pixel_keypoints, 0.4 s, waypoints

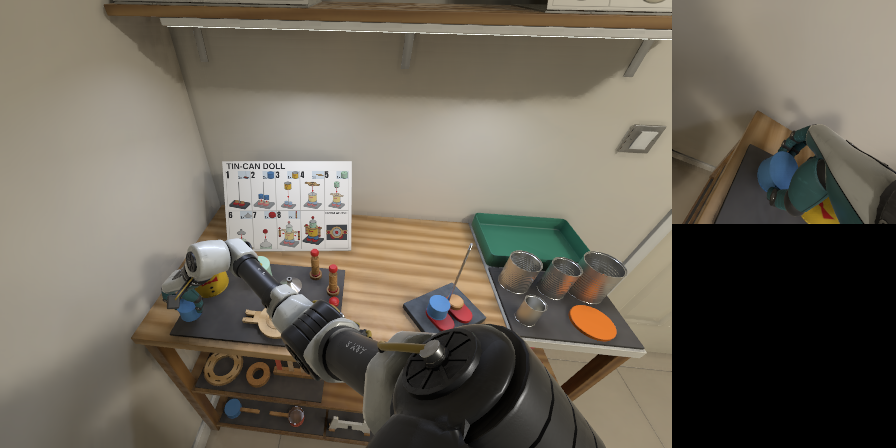R -383 212 773, -2 76 65, -97 -18 18, 45, tips 15 16 124, 24 75 125, 6 76 125, -10 41 57, -21 40 52. Base. Head -51 39. Camera 1510, 1 -77 -64

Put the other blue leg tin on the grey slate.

R377560509394611509379602506t502528493i498485497m500485496r499503498l500500499 B500500500
